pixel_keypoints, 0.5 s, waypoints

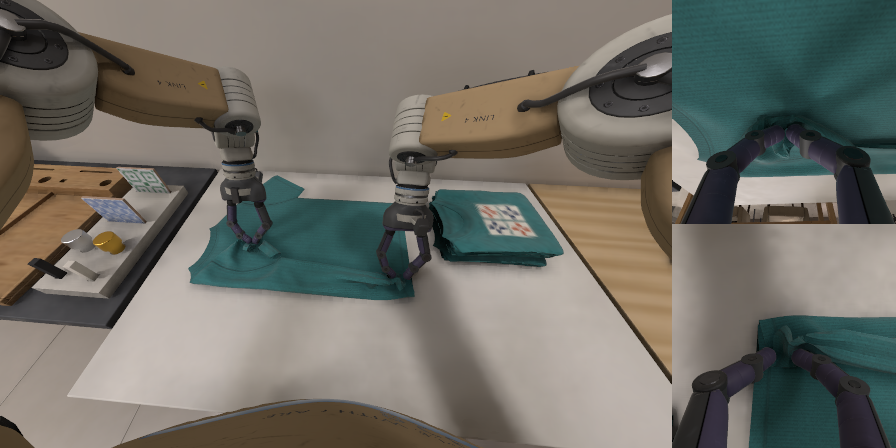R 133 100 464, -4 95 31, -100 -6 5, 14, tips 0 -16 146, 0 15 147. L -197 33 522, -3 88 47, 100 6 -5, 1, tips 0 10 145, 0 -7 146. Base. Head 5 49. Camera 446, 0 -65 -76

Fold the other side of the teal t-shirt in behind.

R575480508575559535556557535t500500500i500500500 L408438522423507541413505541t500500500i500499500 B500500500
